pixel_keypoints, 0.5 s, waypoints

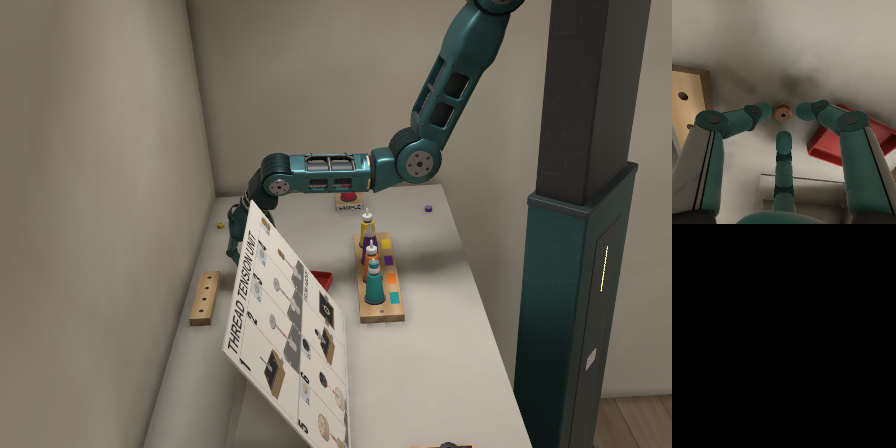R -162 101 1488, 6 88 48, 94 11 -31, 31, tips 0 -24 153, 20 12 152, -21 12 153. Base. Camera 822, -6 -88 -48

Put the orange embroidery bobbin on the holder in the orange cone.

R416505505414577504433582505t500504500i498499500m503498500 B500500500
